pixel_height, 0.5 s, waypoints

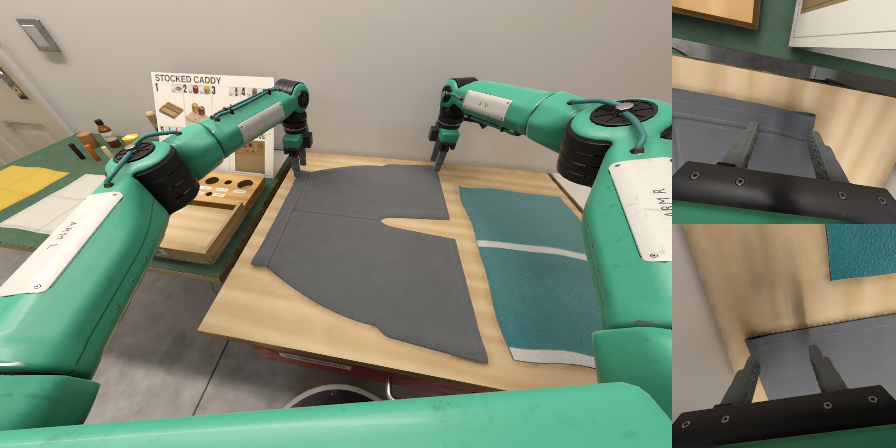R 335 394 675, 0 100 -1, -16 -1 -99, 59. L -116 391 638, 0 100 0, 17 0 99, 59. Base. Camera 591, 0 72 70, 100 0 0

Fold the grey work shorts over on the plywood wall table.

R432167168 L301173172 B500500500
